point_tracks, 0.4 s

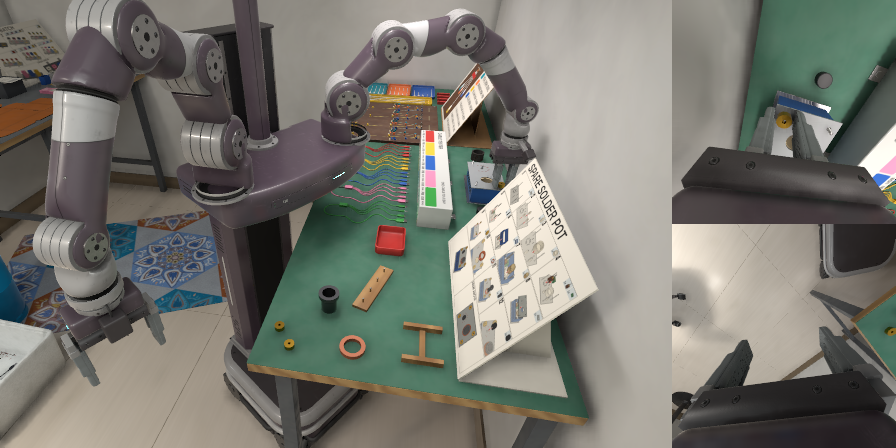R -330 204 643, 0 81 59, 70 -42 58, 94. L 489 -122 1206, 0 81 58, -100 -4 5, 27. Base. Camera 1482, 0 -81 -58
0: (99.7, 299.5, 0.573)
1: (87.0, 375.8, 0.610)
2: (159.6, 332.3, 0.676)
10: (511.1, 144.0, 1.136)
11: (492.7, 181.4, 1.207)
12: (509.0, 182.0, 1.205)
base: (0.000, 0.000, 0.000)

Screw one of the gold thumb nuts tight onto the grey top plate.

0: (99.6, 299.6, 0.573)
1: (87.1, 375.9, 0.610)
2: (159.6, 332.3, 0.676)
10: (511.0, 143.9, 1.136)
11: (497.3, 181.5, 1.206)
12: (504.2, 181.7, 1.206)
base: (0.000, 0.000, 0.001)
